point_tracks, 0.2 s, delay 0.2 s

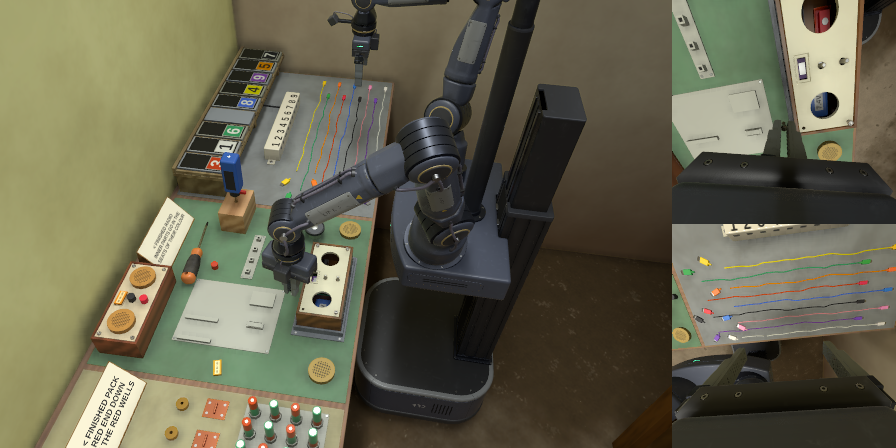R 74 -447 1531, -1 69 72, 17 -71 68, 110. L -101 147 1188, -2 69 73, 92 30 -26, 8. Base. Camera 1890, 2 -69 -72
0: (362.4, 31.1, 1.444)
1: (357.1, 82.0, 1.487)
2: (363.1, 59.3, 1.576)
10: (288.0, 253.5, 1.101)
11: (295.9, 289.6, 1.184)
12: (285.0, 285.5, 1.192)
base: (0.000, 0.000, 0.000)

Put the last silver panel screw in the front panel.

10: (299.0, 265.2, 1.086)
11: (304.8, 300.5, 1.170)
12: (296.8, 297.5, 1.175)
